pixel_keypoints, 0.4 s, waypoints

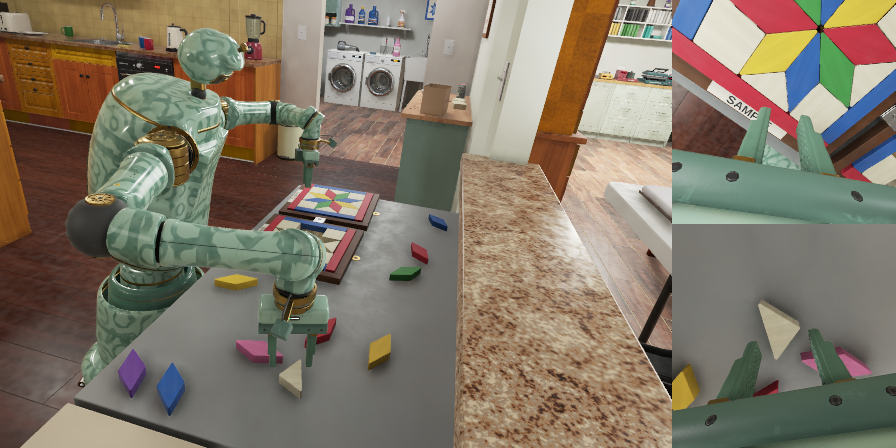R -78 234 747, -9 89 44, -99 -4 -12, 51. L -98 -143 1460, -9 90 42, 24 43 -87, 29. Base. Camera 592, 8 -90 -43

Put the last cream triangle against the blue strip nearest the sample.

R457636513474718510433718510 L473385500 B500500500
